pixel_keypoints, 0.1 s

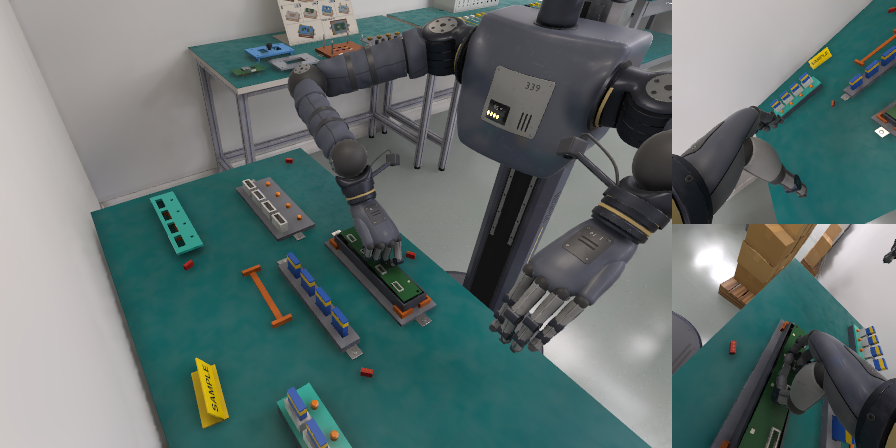R 92 74 861, -1 76 65, 57 54 -62, 10, tips 18 29 106, 18 64 108, 6 45 63, -10 42 56, -22 42 51. L 253 110 529, -1 77 64, 88 -30 37, 96, tips 15 12 123, 21 -106 124, 4 -106 125, -13 -107 122, -28 -104 102. Base. Camera 646, 1 -77 -64

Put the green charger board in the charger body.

R548487501539549497546557505t500504498i501494498m500500500r500500500l501499501 L730522500 B500500500
